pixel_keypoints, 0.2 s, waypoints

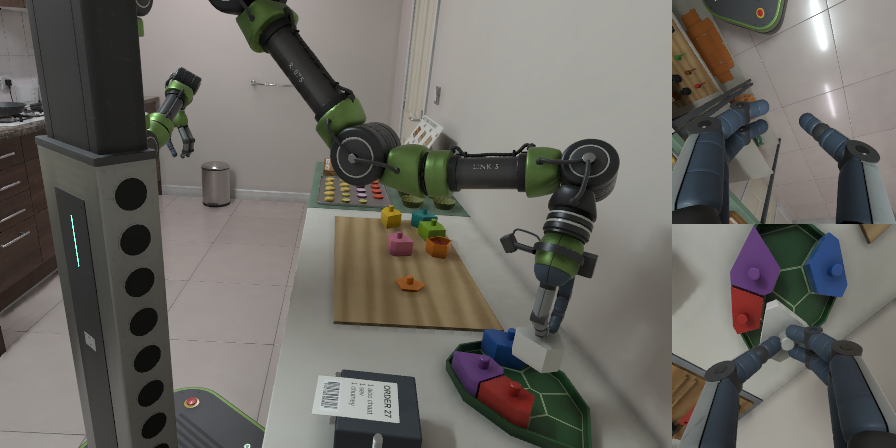R 316 152 688, 1 91 42, 63 -33 70, 4, tips 0 -11 145, 12 10 147, -12 11 147. L -526 -240 1524, 3 95 31, -89 -12 45, 31, tips 0 25 146, 12 -24 146, -12 -24 146. Base. Camera 1353, 6 -93 -35

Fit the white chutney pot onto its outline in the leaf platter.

R719567509701672511705662507t500509496i500492496m500493497 L339338500339392499349393502t500501500i500500500m500500500
